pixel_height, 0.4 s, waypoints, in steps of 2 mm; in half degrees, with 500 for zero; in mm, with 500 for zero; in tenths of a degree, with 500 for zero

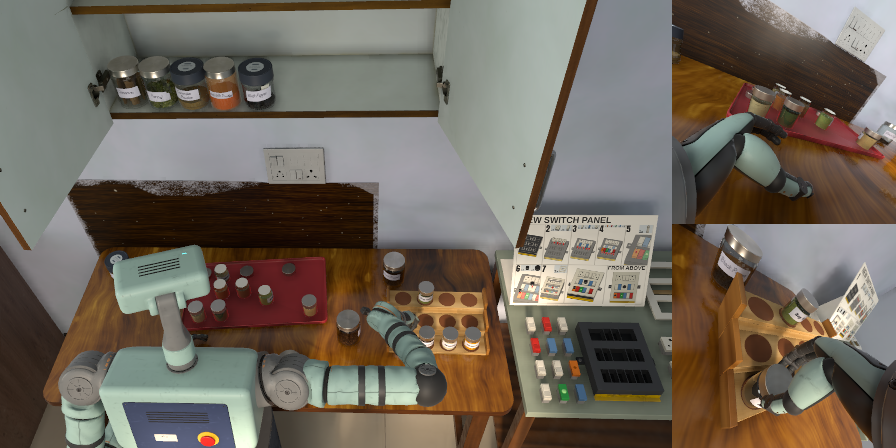R 145 1477 945, -1 100 0, 78 1 62, 40, tips 13 12 104, 18 65 105, 3 65 105. L -458 1518 924, 92 34 21, 22 0 -97, 66, tips 13 0 105, 18 -79 106, 3 -78 105. Base. Camera 2267, -3 73 69, 100 4 0

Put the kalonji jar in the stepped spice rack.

R403330395500499499501t500499500i500501500m500501500 L204348374500500500501i500500500m500500500 B500500500
